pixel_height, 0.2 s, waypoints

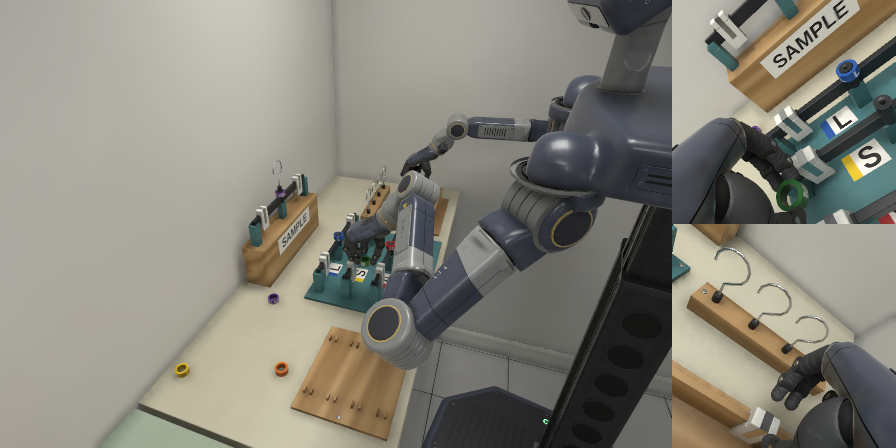R 254 602 1226, 1 100 0, -93 1 36, 29, tips 14 25 124, 23 69 125, 6 69 125, -10 40 66, -21 39 60. L 51 574 770, -1 100 0, 93 1 -36, 20, tips 15 -28 124, 24 -63 126, 6 -63 125, -10 -42 56, -22 -42 51. Base. Camera 698, -2 52 85, 100 3 0

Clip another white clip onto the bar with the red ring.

R415183096500500500499t500500500i500499500m500501500r500500500l500500500 L383252123500500499485t502485496i498510497m500505498r500500500l500500500 B500500500
